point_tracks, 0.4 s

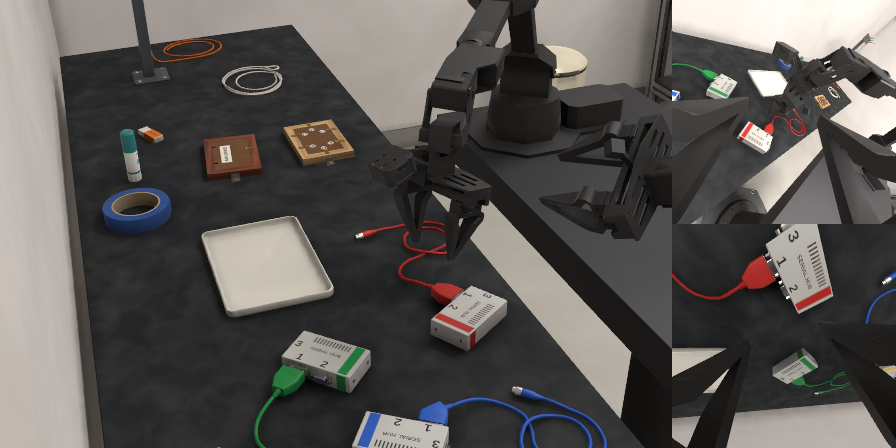R 129 26 1200, -8 93 36, 60 33 -73, 66. L 251 -49 1004, -74 3 67, 43 -74 52, 66. Camera 773, -4 -85 -52
0: (442.3, 156.6, 1.156)
1: (410.2, 231.5, 1.231)
2: (453.8, 253.9, 1.169)
10: (666.0, 171.4, 0.923)
11: (571.2, 152.3, 1.026)
12: (547.9, 207.3, 0.981)

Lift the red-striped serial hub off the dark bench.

0: (487.9, 205.6, 1.137)
1: (439.5, 277.9, 1.202)
2: (494.5, 303.5, 1.155)
10: (666.0, 171.3, 0.923)
11: (571.3, 152.2, 1.026)
12: (548.0, 207.1, 0.981)
